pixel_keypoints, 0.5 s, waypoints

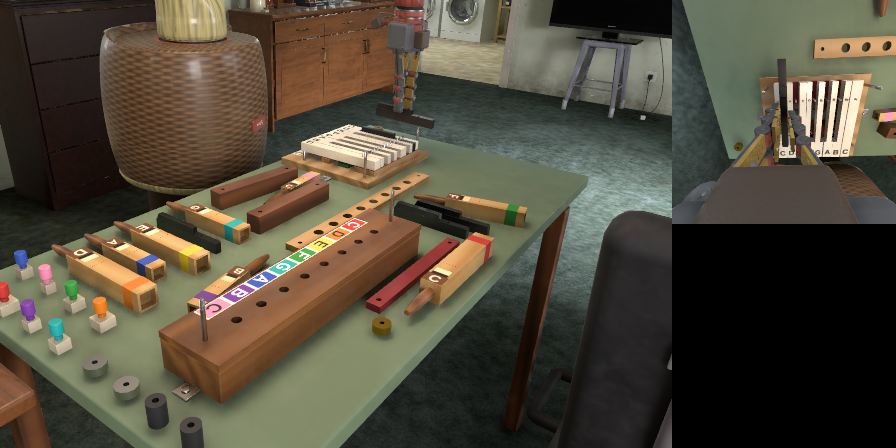R 149 -276 1316, -4 88 47, -59 36 -72, 10. Base. Camera 468, 3 -90 -44

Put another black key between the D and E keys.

R546257513544334510538337514 B500500500
